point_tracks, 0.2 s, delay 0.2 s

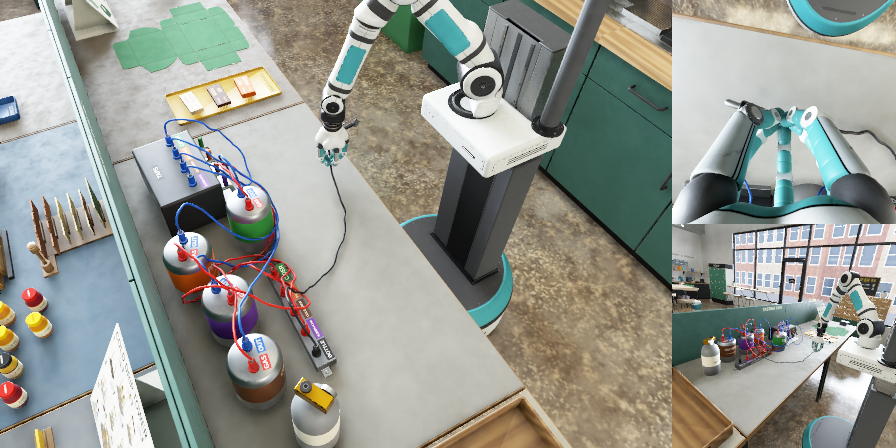R -16 -212 1749, -3 63 78, -30 73 -61, 9, tips 0 -12 146, 5 -2 143, 9 7 146, -8 11 146, -14 -5 146. Base. Camera 1285, 0 -63 -78
0: (331.2, 132.4, 1.656)
1: (331.4, 156.9, 1.758)
2: (328.8, 162.6, 1.740)
3: (0.000, -0.012, 0.146)
4: (0.005, -0.002, 0.143)
5: (0.009, 0.007, 0.146)
6: (-0.008, 0.011, 0.146)
7: (-0.014, -0.005, 0.146)
base: (0.000, 0.000, 0.000)

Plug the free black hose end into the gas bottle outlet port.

0: (340.3, 127.8, 1.550)
1: (332.2, 155.7, 1.644)
2: (330.2, 159.4, 1.631)
3: (0.000, -0.003, 0.141)
4: (-0.003, 0.001, 0.138)
5: (-0.002, -0.002, 0.138)
6: (0.001, -0.002, 0.138)
7: (0.001, 0.000, 0.138)
